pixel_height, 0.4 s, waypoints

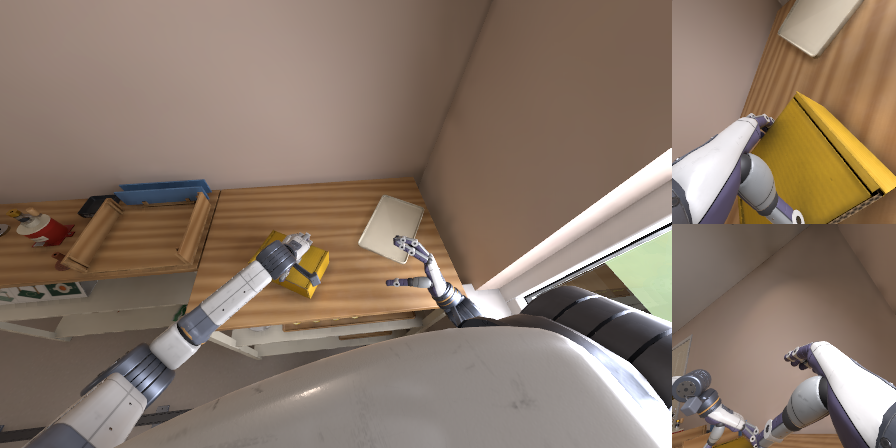R 150 524 267, -95 8 29, 10 -82 57, 96, tips 15 -12 123, 21 105 124, 4 106 126, -12 107 122, -28 103 103. L -132 667 351, -27 96 8, -45 -5 -89, 96, tips 15 35 107, 20 -122 114, 4 -123 114, -12 -121 113, -28 -115 94. Base. Head -18 53. Camera 741, 0 80 60, 100 0 0

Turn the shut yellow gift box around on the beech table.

R393262217t500501500i500500500m500500500r500500500l500502499 L297261072499549499500t499496503i502505503m500500500r500501501l500500500 B500500500 E500500
